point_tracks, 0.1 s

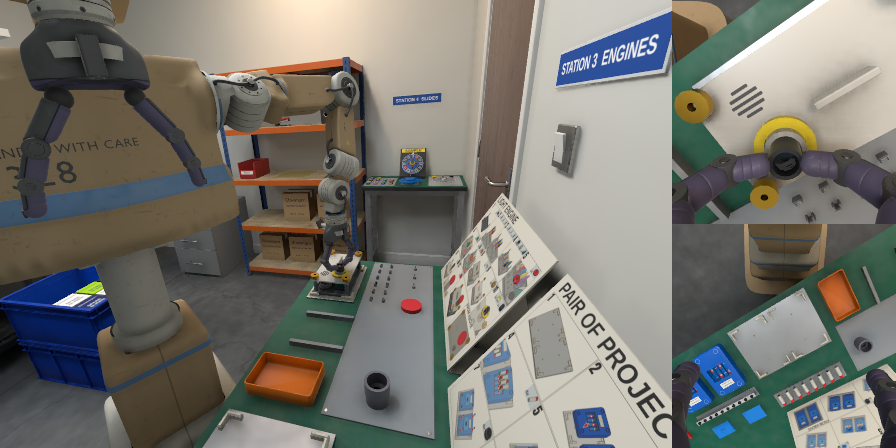R -223 -40 325, 6 94 34, 75 -27 60, 126, tips 0 -74 146, 0 74 147. L 12 131 902, 7 94 34, 72 -29 63, 20, tips 0 20 129, 0 -17 130. Base. Camera 1287, -7 -94 -34
0: (87.4, 59.7, 0.284)
1: (33.6, 201.4, 0.281)
2: (196.1, 173.9, 0.369)
3: (0.000, -0.074, 0.146)
4: (0.000, 0.074, 0.147)
10: (336.0, 229.7, 0.861)
11: (343.6, 264.9, 0.914)
12: (334.0, 270.0, 0.889)
13: (0.000, 0.020, 0.129)
14: (0.000, -0.017, 0.130)
base: (0.000, 0.000, 0.000)

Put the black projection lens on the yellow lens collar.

0: (87.3, 59.7, 0.284)
1: (33.4, 201.4, 0.281)
2: (196.0, 173.9, 0.369)
10: (336.1, 231.2, 0.863)
11: (341.9, 267.2, 0.911)
12: (336.0, 270.4, 0.896)
13: (0.000, 0.014, 0.127)
14: (0.000, -0.009, 0.126)
